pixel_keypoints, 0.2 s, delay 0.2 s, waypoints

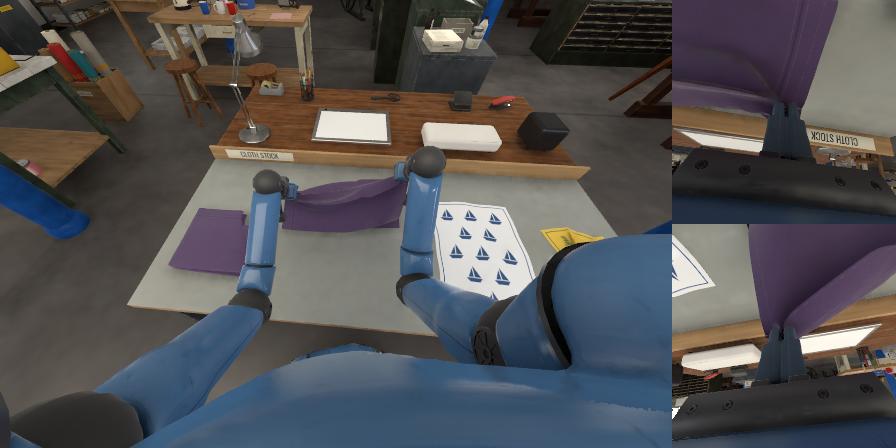R 225 -154 748, 5 -4 100, -100 -7 4, 4. L -171 -104 823, 5 2 100, -100 -7 5, 3. Base. Head -11 55. Camera 1586, 0 -57 -82

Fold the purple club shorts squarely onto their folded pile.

R574424545566433538562433538 L445449521452456517455457518 B500500500
